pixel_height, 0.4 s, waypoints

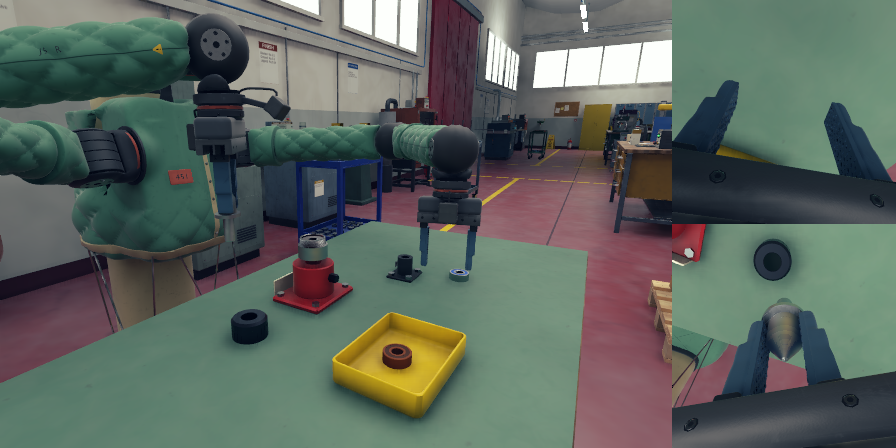R -160 111 568, 0 100 0, 5 0 -100, 25. L 207 253 702, -3 99 -11, 94 -1 -33, 70. Base. Camera 337, 0 25 97, 100 1 0

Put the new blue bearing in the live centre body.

R227201227500500500487 L457250074510500498500 B500500500
